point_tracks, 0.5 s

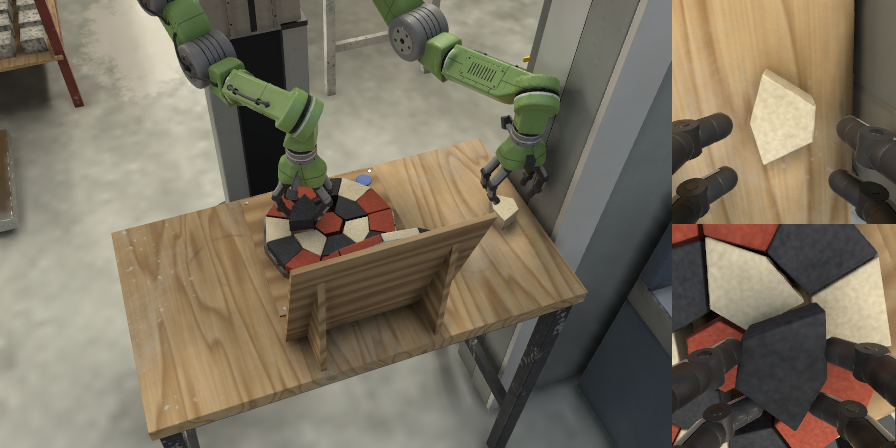R -65 -36 1426, 0 64 77, -98 -14 12, 44, tips 20 -30 146, 18 30 146, -18 22 145, -18 -21 145. L 368 -72 1453, 0 64 77, 98 -17 14, 61, tips 18 38 146, 18 -39 147, -18 -37 146, -18 37 146. Base. Camera 1161, 0 -64 -77
0: (301.3, 164.9, 1.334)
1: (318.7, 207.8, 1.422)
2: (288.4, 203.7, 1.430)
3: (0.020, -0.030, 0.146)
4: (0.018, 0.030, 0.146)
5: (-0.018, 0.022, 0.145)
6: (-0.018, -0.021, 0.145)
10: (521.0, 147.8, 1.361)
11: (527.1, 185.9, 1.459)
12: (491.2, 192.1, 1.448)
13: (0.018, 0.038, 0.146)
14: (0.018, -0.039, 0.147)
15: (-0.018, -0.037, 0.146)
16: (-0.018, 0.037, 0.146)
base: (0.000, 0.000, 0.000)

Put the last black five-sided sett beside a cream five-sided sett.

0: (303.9, 165.0, 1.333)
1: (315.0, 206.7, 1.425)
2: (291.8, 203.8, 1.427)
3: (0.019, -0.008, 0.139)
4: (0.020, -0.002, 0.134)
5: (-0.016, 0.004, 0.139)
6: (-0.016, -0.006, 0.140)
10: (519.5, 151.2, 1.369)
11: (525.6, 188.9, 1.466)
12: (489.9, 195.0, 1.455)
14: (0.018, -0.038, 0.146)
15: (-0.018, -0.038, 0.146)
